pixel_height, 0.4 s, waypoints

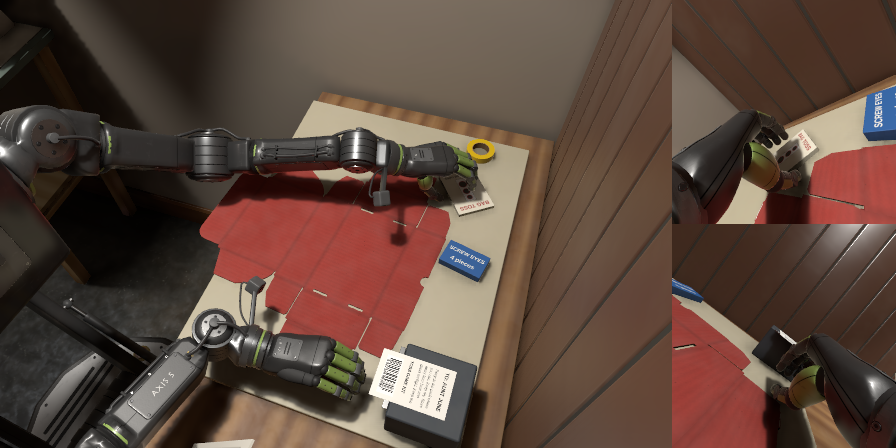R -8 856 316, 64 75 -17, 73 -66 -17, 20, tips 15 29 125, 21 65 125, 4 64 126, -12 65 122, -28 67 109. L 204 852 683, 50 87 5, -86 50 -7, 49, tips 15 -15 125, 21 -79 125, 4 -79 125, -12 -80 122, -28 -82 109. Base. Camera 895, -3 81 58, 100 3 0

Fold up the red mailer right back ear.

R348373036t500500500i500500500m500500500r500500500l500500500 L453190040500500500503t501503500i500500500m500500500r500500500 B500500500
